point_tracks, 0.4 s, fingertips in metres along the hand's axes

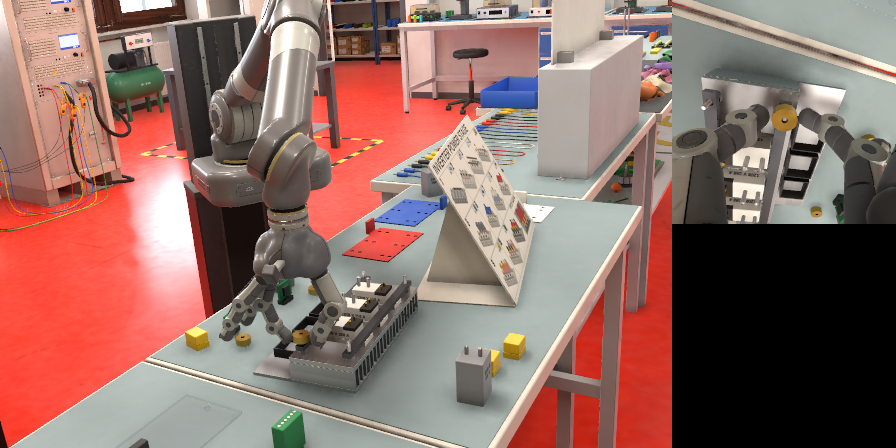R -54 166 1117, 8 94 33, -95 -3 32, 30, tips 0 -27 176, 30 112 166, 0 26 178, -30 108 171. Base. Camera 606, -8 -94 -34
0: (292.3, 259.1, 1.077)
1: (315.2, 332.2, 1.109)
2: (285.3, 329.6, 1.125)
3 thumb: (0.000, -0.027, 0.176)
4 index: (0.030, 0.112, 0.166)
5 middle: (0.000, 0.026, 0.178)
6 ring: (-0.030, 0.108, 0.171)
base: (0.000, 0.000, 0.000)

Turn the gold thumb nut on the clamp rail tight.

0: (291.9, 259.2, 1.076)
1: (312.3, 327.8, 1.122)
2: (288.0, 333.8, 1.111)
3 thumb: (0.000, -0.023, 0.176)
4 index: (0.030, 0.125, 0.157)
5 middle: (0.000, 0.022, 0.178)
6 ring: (-0.030, 0.125, 0.157)
